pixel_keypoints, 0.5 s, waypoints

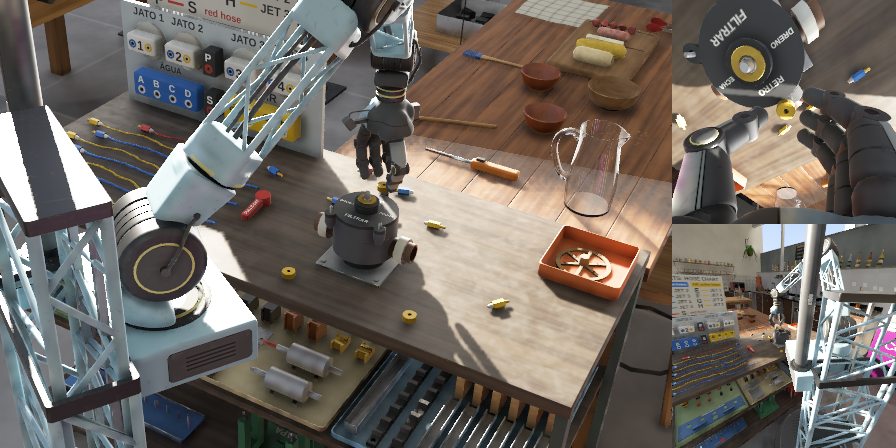R 102 -103 1984, -3 83 55, -39 -52 76, 39, tips 0 -32 176, 30 30 178, 0 30 178, -30 30 178. Base. Camera 2010, 4 -83 -56

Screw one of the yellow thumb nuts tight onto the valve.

R552347501564429509533420493t500500500i500499499m500501500r500500500 B500500500
